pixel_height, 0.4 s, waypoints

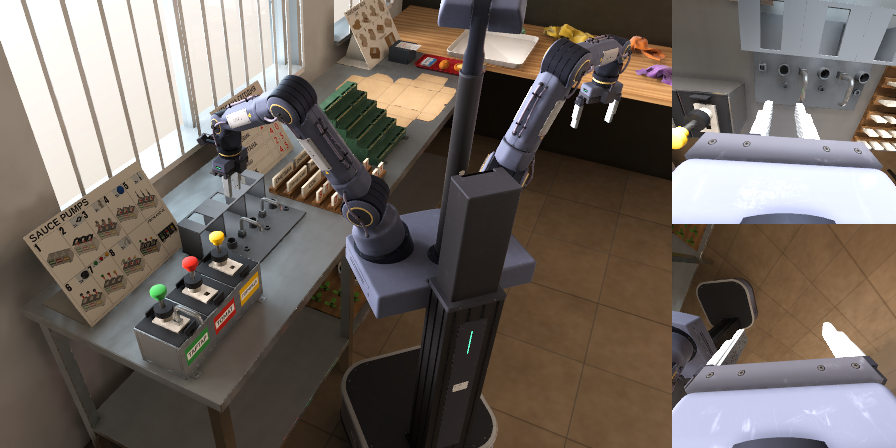R 774 855 1595, 0 100 0, 95 0 30, 110. L -301 994 1431, -4 100 2, 46 0 89, 32. Base. Camera 1232, 0 62 79, 100 0 0

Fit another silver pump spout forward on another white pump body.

R591120377 L240197165501500501500 B500500500
